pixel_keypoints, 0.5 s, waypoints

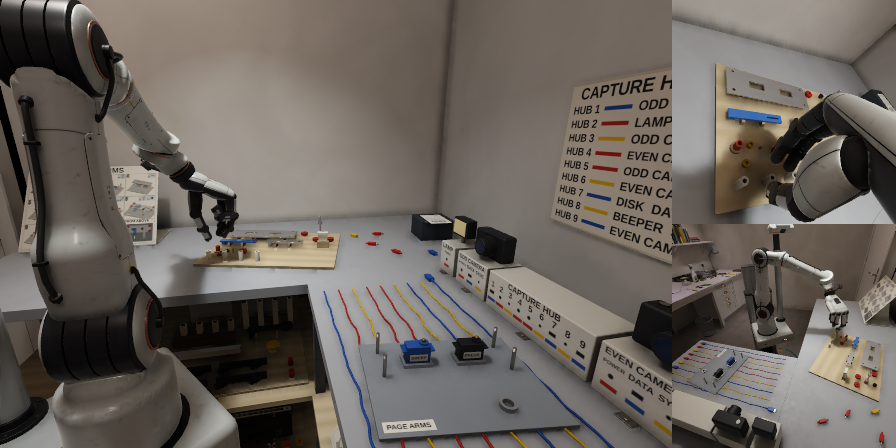R -358 25 955, 2 96 28, 61 -23 76, 22, tips 21 45 176, 34 88 178, 9 89 178, -14 57 94, -30 56 85. Base. Camera 380, 0 -96 -27

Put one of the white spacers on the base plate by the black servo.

R365464508362526503378520510t500500500i500500500m500500500r500500500l501499500 B500500500
